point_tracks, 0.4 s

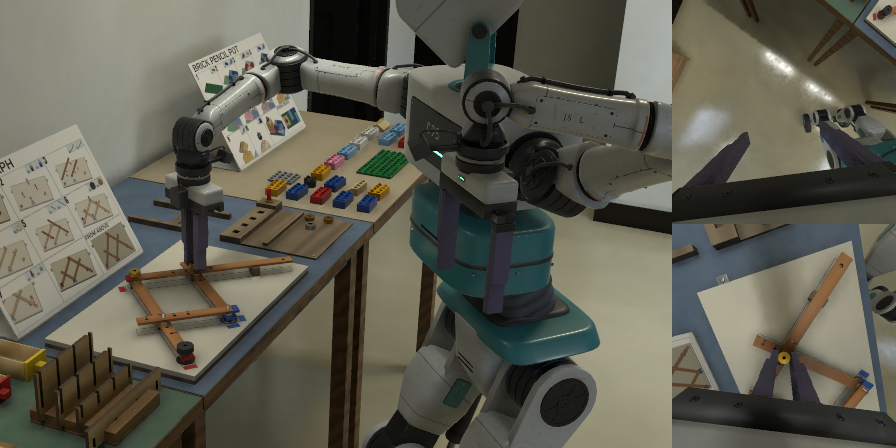R -277 71 2072, -3 92 39, 68 31 -67, 22. L 180 78 1431, -4 92 39, -35 -38 86, 128. Base. Camera 942, 4 -92 -39
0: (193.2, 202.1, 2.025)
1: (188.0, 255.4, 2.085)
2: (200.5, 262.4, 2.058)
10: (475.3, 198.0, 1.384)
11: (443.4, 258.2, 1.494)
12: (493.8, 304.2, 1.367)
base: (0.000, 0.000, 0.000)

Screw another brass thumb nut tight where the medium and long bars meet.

0: (193.1, 202.3, 2.025)
1: (192.2, 257.0, 2.079)
2: (196.3, 260.9, 2.064)
10: (475.2, 198.0, 1.384)
11: (443.3, 258.2, 1.494)
12: (493.7, 304.3, 1.367)
